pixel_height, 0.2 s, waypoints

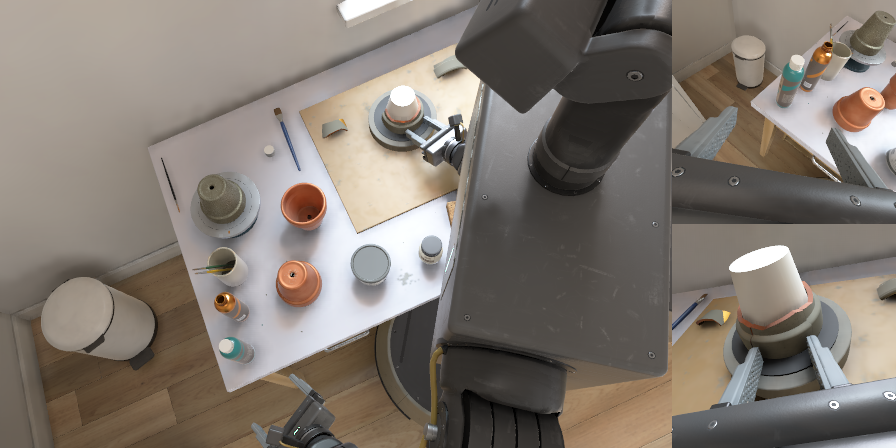R 84 1156 691, -58 37 73, 79 2 62, 50. L -224 999 19, -62 61 49, 62 0 79, 100. Base. Camera 1212, -10 93 35, 99 11 0

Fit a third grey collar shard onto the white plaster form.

R419128057 L276404213 B500500500
